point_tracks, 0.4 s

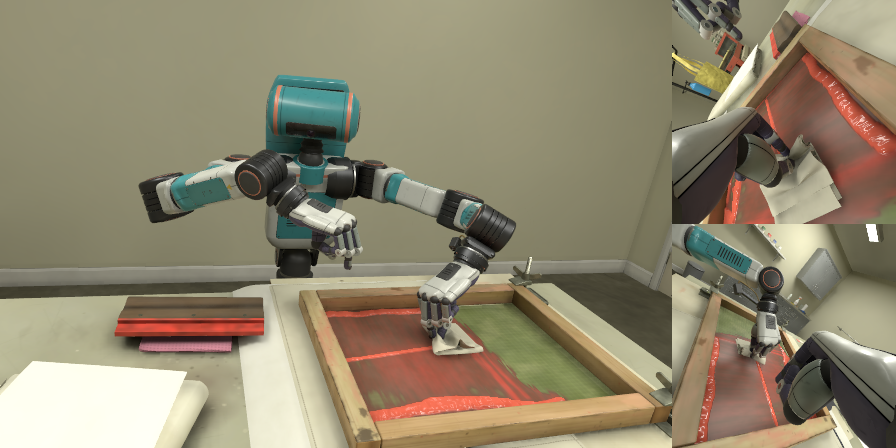R 18 74 892, 24 94 23, 92 -15 -36, 0, tips 21 45 80, 18 50 119, 6 37 87, -9 31 78, -20 32 71. L 187 203 930, 0 99 15, 90 -7 43, 0, tips 13 -39 122, 17 -54 121, 7 -36 84, -8 -29 72, -17 -30 63. Camera 504, 10 -94 -34
0: (328.4, 200.5, 0.864)
1: (339.8, 264.8, 0.895)
2: (350.1, 263.5, 0.888)
3: (0.021, 0.045, 0.080)
4: (0.018, 0.050, 0.119)
5: (0.006, 0.037, 0.087)
6: (-0.009, 0.031, 0.078)
7: (-0.020, 0.032, 0.071)
10: (437.1, 268.9, 0.912)
11: (439.4, 330.5, 0.934)
12: (430.7, 332.2, 0.926)
13: (0.013, -0.039, 0.122)
14: (0.017, -0.054, 0.121)
15: (0.007, -0.036, 0.084)
16: (-0.008, -0.029, 0.072)
17: (-0.017, -0.030, 0.063)

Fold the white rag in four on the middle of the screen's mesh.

0: (328.8, 200.5, 0.865)
1: (340.1, 264.8, 0.896)
2: (350.5, 263.5, 0.889)
4: (0.017, 0.049, 0.119)
5: (0.006, 0.036, 0.087)
10: (437.1, 270.9, 0.913)
11: (439.4, 332.2, 0.936)
12: (430.7, 334.0, 0.928)
13: (0.017, -0.057, 0.114)
14: (0.020, -0.037, 0.114)
15: (0.007, -0.034, 0.079)
16: (-0.008, -0.028, 0.066)
17: (-0.016, -0.030, 0.060)
